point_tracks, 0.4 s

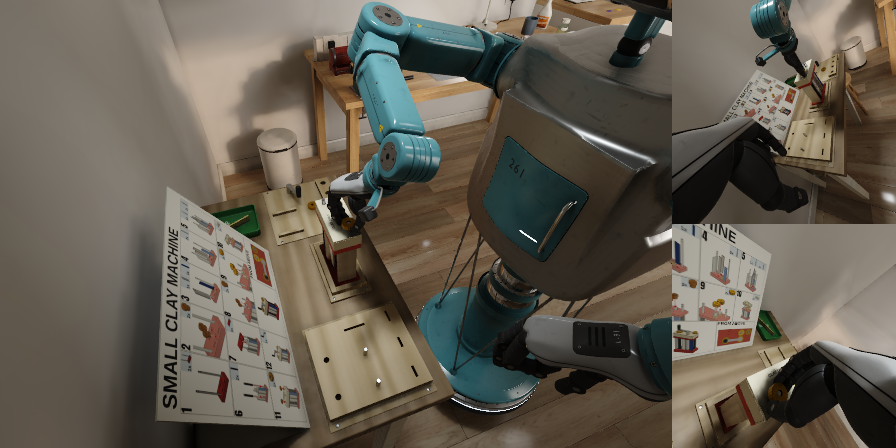R 25 -4 656, 3 69 72, -70 -51 51, 21, tips 15 28 124, 24 64 125, 7 63 124. L 234 176 394, 3 69 72, 90 30 -32, 35, tips 15 -12 125, 15 -81 126, 7 -43 74. Base. Camera 667, -3 -69 -72
0: (347.4, 172.9, 0.569)
1: (354.9, 226.3, 0.646)
2: (340.3, 216.0, 0.667)
3: (0.015, 0.028, 0.124)
4: (0.024, 0.064, 0.125)
5: (0.007, 0.063, 0.124)
10: (582.6, 323.2, 0.307)
11: (556.8, 380.7, 0.385)
12: (506.4, 360.3, 0.403)
13: (0.015, -0.012, 0.125)
14: (0.015, -0.081, 0.126)
15: (0.007, -0.043, 0.074)
base: (0.000, 0.000, 0.000)

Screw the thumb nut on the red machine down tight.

0: (347.9, 171.3, 0.566)
1: (353.8, 226.5, 0.641)
2: (341.9, 213.1, 0.667)
3: (0.015, 0.027, 0.124)
4: (0.024, 0.065, 0.125)
5: (0.007, 0.065, 0.124)
10: (581.3, 323.1, 0.308)
11: (555.9, 380.5, 0.386)
12: (505.4, 360.0, 0.404)
14: (0.015, -0.082, 0.126)
